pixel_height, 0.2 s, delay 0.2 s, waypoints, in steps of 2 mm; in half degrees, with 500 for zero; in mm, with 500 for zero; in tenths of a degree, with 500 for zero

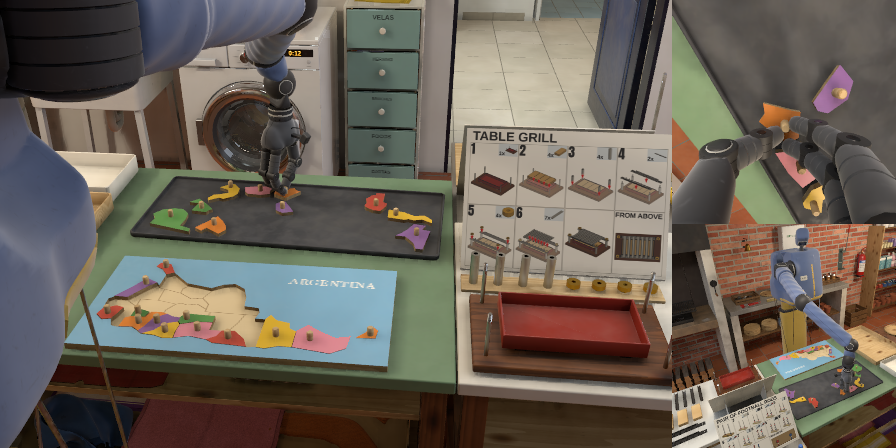R -151 833 1635, -3 100 -3, -61 -4 -79, 1, tips 0 -12 176, 15 15 178, -15 9 177. Base. Camera 1670, -1 50 86, 100 2 0

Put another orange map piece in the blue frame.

R281183419500500500499t500503499i500496499m500500500 B500500500
